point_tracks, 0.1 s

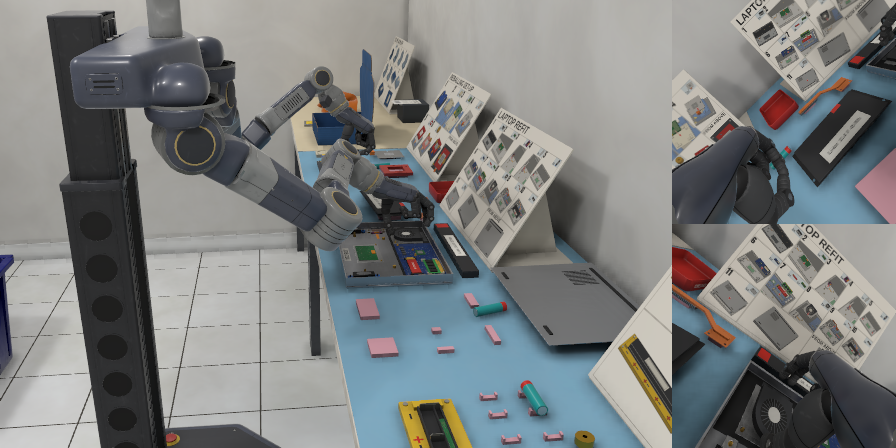R 173 3 1613, 26 89 37, 96 -27 -2, 71, tips 15 3 124, 24 89 125, 6 88 125, -10 40 66, -22 39 59. L 65 -187 1898, 0 94 35, -100 -2 7, 0, tips 17 -41 106, 20 -50 107, 7 -45 63, -10 -43 56, -22 -42 51. Base. Camera 620, 0 -93 -36
0: (396.9, 177.5, 1.569)
1: (389.8, 229.4, 1.614)
2: (426.9, 219.0, 1.612)
3: (0.015, 0.003, 0.124)
4: (0.024, 0.089, 0.125)
5: (0.006, 0.088, 0.125)
6: (-0.010, 0.040, 0.066)
7: (-0.022, 0.039, 0.059)
10: (358.9, 112.7, 1.855)
11: (354.9, 155.5, 1.898)
12: (362.1, 155.7, 1.897)
13: (0.017, -0.041, 0.106)
14: (0.020, -0.050, 0.107)
15: (0.007, -0.045, 0.063)
16: (-0.010, -0.043, 0.056)
17: (-0.022, -0.042, 0.051)
base: (0.000, 0.000, 0.000)

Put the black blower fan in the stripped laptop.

0: (395.6, 177.4, 1.568)
1: (389.3, 229.1, 1.613)
2: (425.2, 219.0, 1.611)
3: (0.015, 0.006, 0.124)
5: (0.006, 0.089, 0.125)
6: (-0.010, 0.041, 0.066)
7: (-0.021, 0.039, 0.059)
10: (359.1, 112.8, 1.855)
11: (355.0, 155.6, 1.899)
12: (362.2, 155.7, 1.897)
13: (0.020, -0.056, 0.095)
14: (0.022, -0.035, 0.096)
17: (-0.021, -0.042, 0.051)
